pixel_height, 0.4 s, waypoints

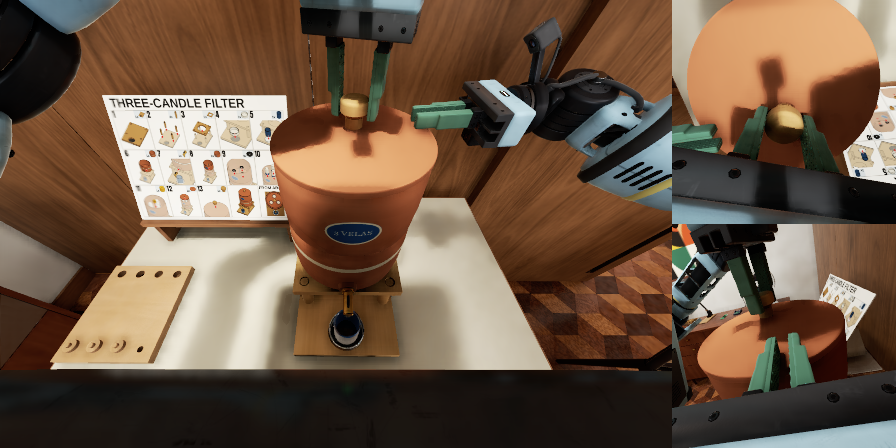R 126 156 330, -100 6 -2, -2 0 100, 12. L 24 129 301, 0 100 1, -95 -1 32, 37. Base. Head 0 51. Camera 556, 0 78 63, 100 0 0

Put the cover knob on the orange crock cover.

R420117399500500500500 L354105428499563500515
